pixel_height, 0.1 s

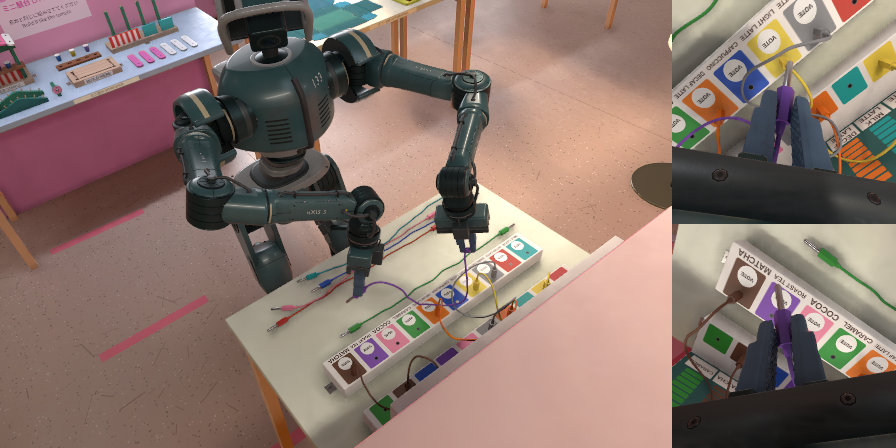R -34 919 768, -13 97 -20, 17 22 96, 13. L 220 922 874, 21 98 5, 95 -19 -25, 13. Base. Camera 1119, -6 68 73, 100 9 0

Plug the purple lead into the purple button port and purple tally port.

R364293204498506486487 L463265199486496503487 B500500500
